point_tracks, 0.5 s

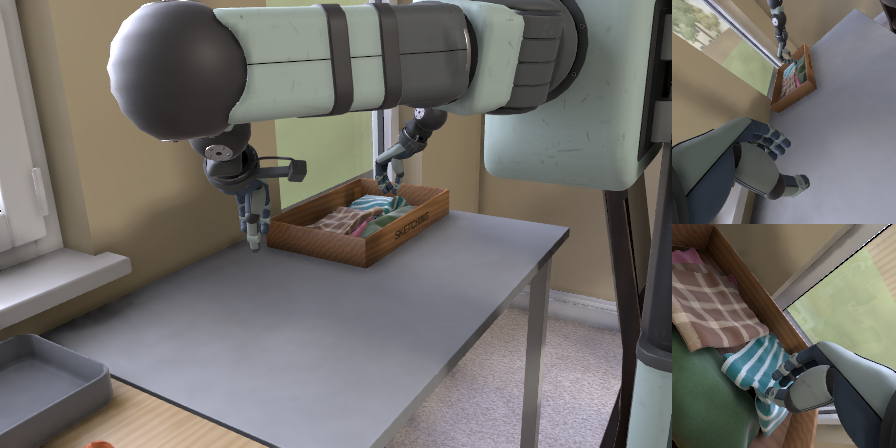R 125 -80 1459, 5 94 33, -83 -15 54, 10, tips 13 28 104, 18 50 105, 3 51 105, -11 50 102. L -105 15 856, 5 91 41, -3 41 -91, 40, tips 12 -13 104, 18 -66 105, 3 -65 106, -10 -66 102. Base. Camera 1223, -4 -94 -33
0: (388.0, 136.9, 1.419)
1: (394.7, 189.0, 1.451)
2: (383.5, 187.4, 1.467)
3: (0.013, 0.028, 0.104)
4: (0.018, 0.050, 0.105)
5: (0.003, 0.051, 0.105)
6: (-0.011, 0.050, 0.102)
10: (248.1, 148.9, 0.806)
11: (254.4, 243.6, 0.829)
12: (260.5, 224.5, 0.883)
13: (0.012, -0.013, 0.104)
14: (0.018, -0.066, 0.105)
15: (0.003, -0.065, 0.106)
16: (-0.010, -0.066, 0.102)
base: (0.000, 0.000, 0.000)

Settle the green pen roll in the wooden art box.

0: (387.7, 137.4, 1.419)
1: (392.5, 189.2, 1.454)
2: (385.0, 188.1, 1.465)
3: (0.013, 0.038, 0.101)
4: (0.018, 0.043, 0.104)
5: (0.003, 0.046, 0.104)
6: (-0.011, 0.048, 0.102)
10: (248.1, 148.9, 0.806)
11: (254.4, 243.6, 0.828)
12: (260.5, 224.6, 0.883)
13: (0.012, -0.013, 0.105)
16: (-0.010, -0.067, 0.102)
